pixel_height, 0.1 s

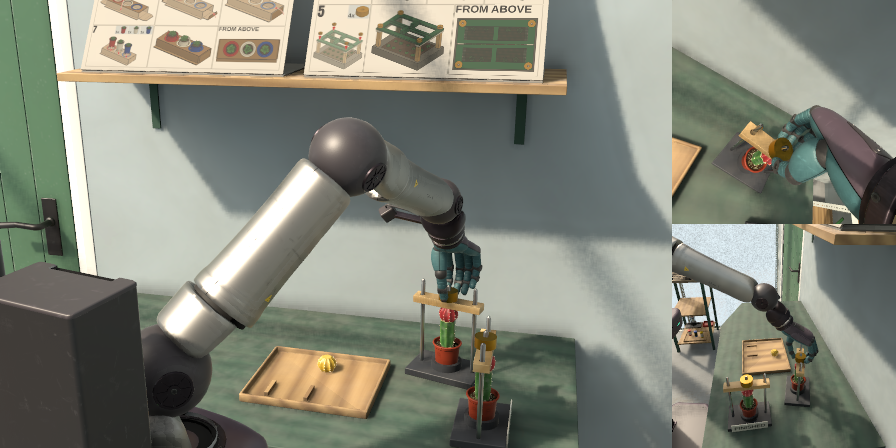R 202 568 1350, 1 100 -1, 42 0 91, 28, tips 15 28 123, 21 71 125, 4 70 125, -13 66 122, -27 68 109. Camera 739, 0 31 95, 100 1 0

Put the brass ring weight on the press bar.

R446290172500500500486t500501500i500499500m500499500r500499500l500501500
